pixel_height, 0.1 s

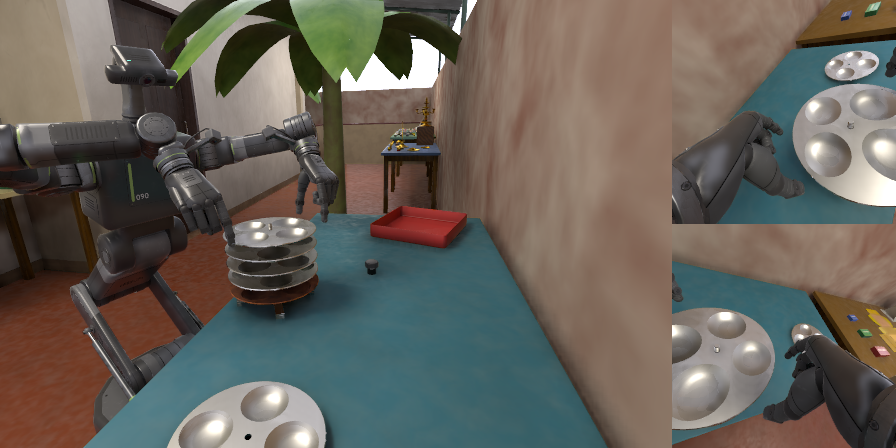R -235 221 664, 16 98 13, 66 0 -75, 56, tips 15 -2 124, 15 95 125, 6 44 74, -10 40 66, -22 39 59. L -64 223 813, -16 98 -14, -66 0 75, 56, tips 15 1 124, 14 -95 126, 6 -44 74, -10 -40 66, -21 -39 60. Base. Camera 407, -1 30 96, 100 3 0

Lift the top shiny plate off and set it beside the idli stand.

R223240172500500500497t500503500i500498500m500500500r500500500l500500500 L308217172500500499499t500499500i501500500m500500499r500499500l500500499 B500500500
